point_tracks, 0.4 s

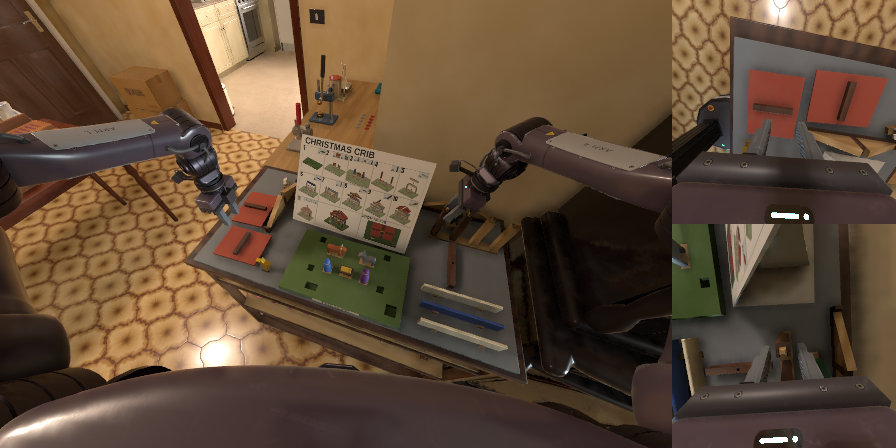R 354 -37 702, -24 52 82, 33 -75 58, 37. L -322 -24 686, 0 61 79, 24 -77 59, 36. Base. Head 4 52. Camera 673, 0 -61 -79
0: (476.8, 186.1, 0.604)
1: (447.5, 218.0, 0.686)
2: (448.1, 204.9, 0.719)
10: (212.7, 186.2, 0.591)
11: (234.5, 208.5, 0.703)
12: (224.9, 222.3, 0.670)
base: (0.000, 0.000, 0.000)
head: (0.074, 0.911)

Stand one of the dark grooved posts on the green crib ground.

0: (467.3, 193.9, 0.632)
1: (440.2, 223.7, 0.714)
2: (441.1, 210.7, 0.747)
10: (212.7, 186.2, 0.591)
11: (234.5, 208.5, 0.703)
12: (224.9, 222.2, 0.669)
base: (0.000, 0.000, -0.001)
